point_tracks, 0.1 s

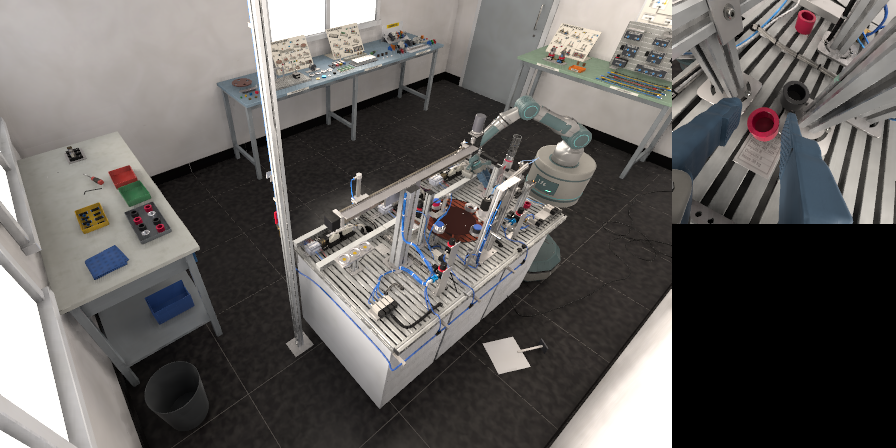R 934 -238 2310, 53 82 21, -61 54 -58, 51. Base. Camera 2240, 0 -73 -68
0: (477.3, 168.0, 2.285)
1: (488.2, 181.9, 2.330)
2: (483.9, 187.3, 2.289)
base: (0.000, 0.000, 0.000)

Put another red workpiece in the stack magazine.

0: (478.2, 169.4, 2.288)
1: (489.0, 183.2, 2.333)
2: (484.7, 188.7, 2.292)
